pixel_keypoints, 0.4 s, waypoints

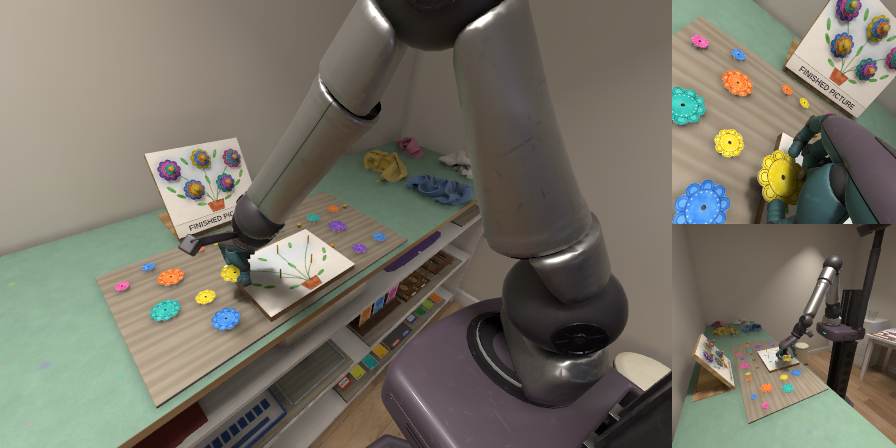R -212 106 638, -8 83 55, -61 -48 63, 30, tips 16 16 108, 16 77 108, 6 43 69, -10 41 62, -21 39 56. Base. Camera 542, 9 -83 -56

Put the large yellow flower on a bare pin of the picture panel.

R426469629431540625426528609t500505498i501497499m500500500r500500500l500500501 B500500500
